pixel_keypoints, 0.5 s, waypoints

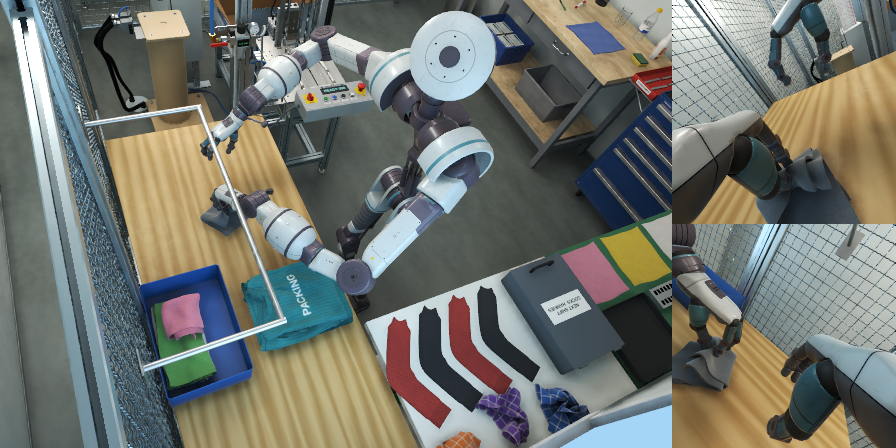R -465 -284 1909, -36 63 69, -69 32 -65, 71, tips 21 13 154, 30 103 154, 5 104 155. L -439 -69 1879, -36 41 84, 77 64 2, 3, tips 19 -43 153, 31 -67 155, 6 -67 155. Base. Camera 1669, 19 -54 -82

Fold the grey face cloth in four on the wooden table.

R389358500392389498374395502t500499500i500500501 L394451499390475499389473499t504480493i499514495m500507496 B500500500
